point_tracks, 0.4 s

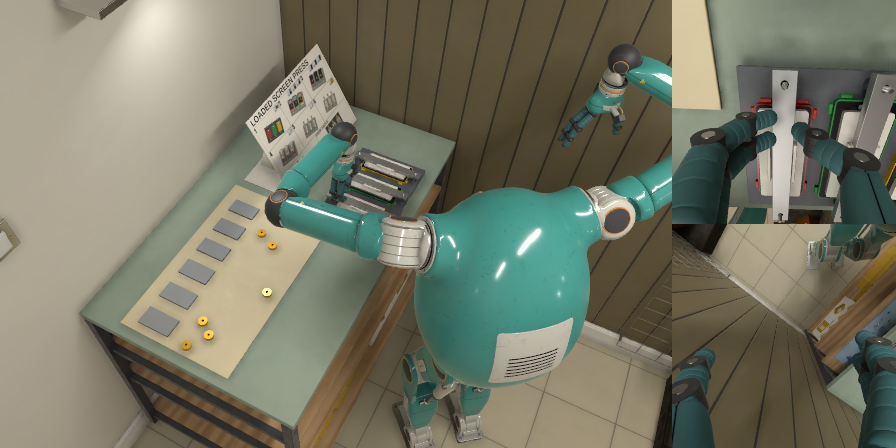R 662 -233 1595, 0 62 79, -97 18 -15, 126, tips 0 -75 146, 12 74 147, -12 74 147. L 22 -95 1850, 0 63 78, 48 -68 55, 13, tips 0 16 146, 12 -14 147, -12 -15 147. Base. Camera 2262, 0 -62 -79
0: (605.9, 97.5, 1.500)
1: (615.2, 129.0, 1.605)
2: (563.9, 138.1, 1.584)
3: (0.000, -0.075, 0.146)
4: (0.012, 0.074, 0.147)
5: (-0.012, 0.074, 0.147)
10: (342.6, 163.4, 1.756)
11: (344.8, 187.8, 1.859)
12: (339.7, 195.0, 1.841)
13: (0.000, 0.016, 0.146)
14: (0.012, -0.014, 0.147)
15: (-0.012, -0.015, 0.147)
base: (0.000, 0.000, 0.000)

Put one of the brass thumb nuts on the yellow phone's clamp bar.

0: (606.2, 97.5, 1.500)
1: (615.4, 128.9, 1.605)
2: (564.2, 138.0, 1.584)
10: (330.2, 153.7, 1.684)
11: (333.2, 176.9, 1.794)
12: (327.9, 189.7, 1.762)
13: (0.000, 0.025, 0.145)
14: (0.012, -0.024, 0.147)
15: (-0.012, -0.024, 0.147)
